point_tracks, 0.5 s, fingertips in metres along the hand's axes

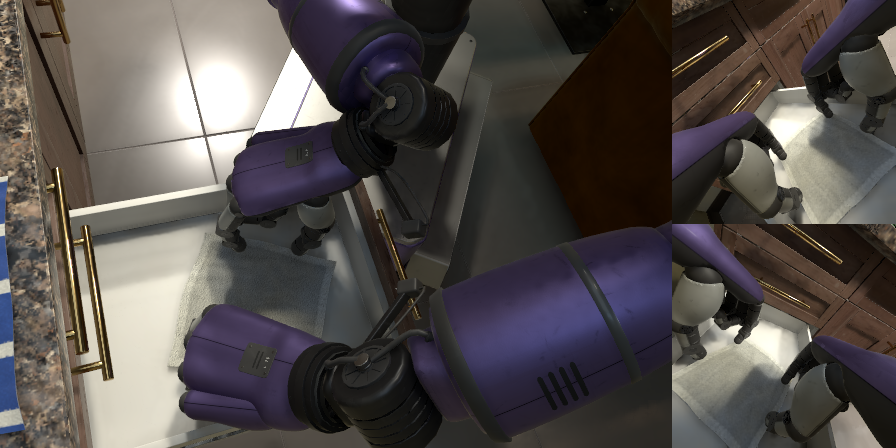R -106 30 906, -18 51 84, -98 -6 -18, 43, tips 27 34 217, 26 130 219, 11 76 130, -17 70 115, -38 68 104. L -133 199 820, -17 37 91, 93 37 2, 44, tips 26 -33 217, 26 -131 219, 10 -76 130, -17 -71 115, -37 -69 104. Camera 1373, 19 -42 -89
0: (275.5, 200.9, 0.805)
1: (288.3, 242.9, 0.912)
2: (248.3, 240.8, 0.901)
3 thumb: (0.027, 0.034, 0.217)
4 index: (0.026, 0.130, 0.219)
5 middle: (0.011, 0.076, 0.130)
6 ring: (-0.017, 0.070, 0.115)
7 little: (-0.038, 0.068, 0.104)
10: (244.5, 346.1, 0.711)
11: (263.1, 368.8, 0.821)
12: (221.9, 352.9, 0.820)
13 thumb: (0.026, -0.033, 0.217)
14 index: (0.026, -0.131, 0.219)
15 middle: (0.010, -0.076, 0.130)
16 ring: (-0.017, -0.071, 0.115)
17 little: (-0.037, -0.069, 0.104)

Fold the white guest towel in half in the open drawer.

0: (275.5, 202.9, 0.809)
1: (288.3, 244.4, 0.916)
2: (248.4, 242.4, 0.905)
4 index: (0.026, 0.130, 0.220)
6 ring: (-0.018, 0.070, 0.116)
7 little: (-0.037, 0.068, 0.104)
10: (244.5, 347.6, 0.716)
11: (262.9, 370.0, 0.826)
12: (222.0, 354.2, 0.825)
13 thumb: (0.026, -0.033, 0.218)
14 index: (0.026, -0.130, 0.219)
17 little: (-0.036, -0.069, 0.104)
